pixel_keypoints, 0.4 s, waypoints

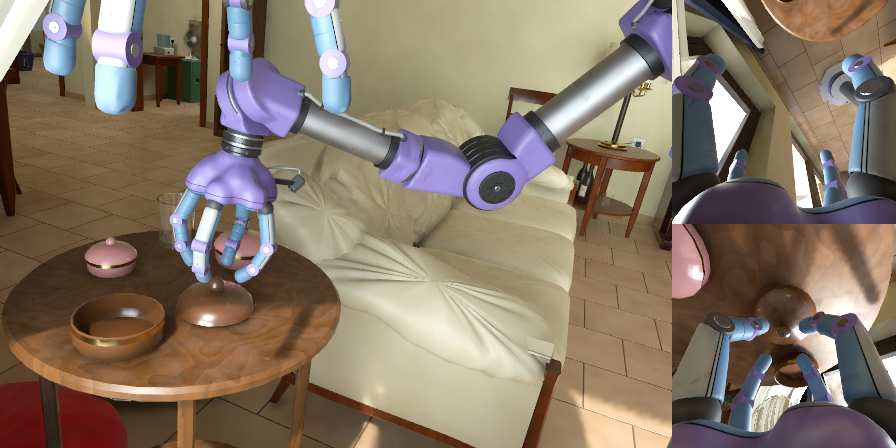R -187 61 831, -25 93 26, -20 21 -96, 65, tips 0 -43 179, 42 0 179, 0 42 179, -42 0 179. L -107 -116 401, -11 93 35, 16 -34 93, 195, tips 0 110 179, 110 0 179, 0 -110 179, -110 0 179. Camera 452, 11 -93 -35

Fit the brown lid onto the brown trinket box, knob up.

R396475515390571504372590526t500511500i490500500m500490500r510500500 L362084500
